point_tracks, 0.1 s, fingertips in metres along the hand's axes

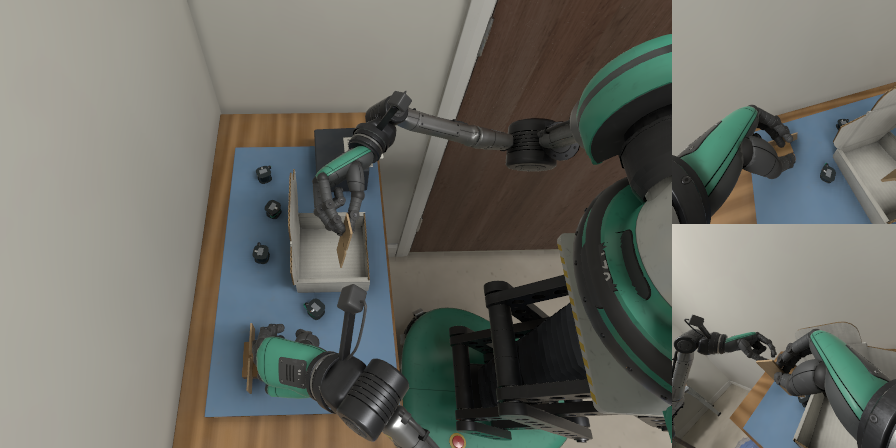R 13 3 682, 11 98 -18, -96 7 -25, 0, tips 16 40 124, 24 54 125, 7 53 125, -11 42 56, -22 42 51. L -69 166 647, -2 -2 100, 100 -2 2, 16, tips 14 -31 124, 24 -62 125, 7 -62 125, -10 -40 66, -21 -39 60. Base. Camera 799, 1 -50 -87
0: (334.5, 152.3, 0.704)
1: (349.2, 224.2, 0.685)
2: (337.0, 225.1, 0.680)
3 thumb: (0.016, 0.040, 0.124)
4 index: (0.024, 0.054, 0.125)
5 middle: (0.007, 0.053, 0.125)
6 ring: (-0.011, 0.042, 0.056)
7 little: (-0.022, 0.042, 0.051)
10: (279.9, 361.6, 0.527)
11: (300.6, 333.8, 0.647)
12: (276.7, 334.4, 0.647)
13 thumb: (0.014, -0.031, 0.124)
14 index: (0.024, -0.062, 0.125)
15 middle: (0.007, -0.062, 0.125)
16 ring: (-0.010, -0.040, 0.066)
17 little: (-0.021, -0.039, 0.060)
base: (0.000, 0.000, 0.000)

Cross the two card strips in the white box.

0: (332.6, 143.4, 0.703)
1: (349.0, 215.7, 0.700)
2: (337.5, 217.1, 0.692)
3 thumb: (0.017, 0.057, 0.118)
4 index: (0.022, 0.047, 0.122)
5 middle: (0.006, 0.043, 0.120)
6 ring: (-0.011, 0.043, 0.056)
7 little: (-0.021, 0.041, 0.052)
10: (261.1, 352.3, 0.537)
11: (285.0, 340.2, 0.656)
12: (261.4, 340.8, 0.655)
17 little: (-0.022, -0.039, 0.060)
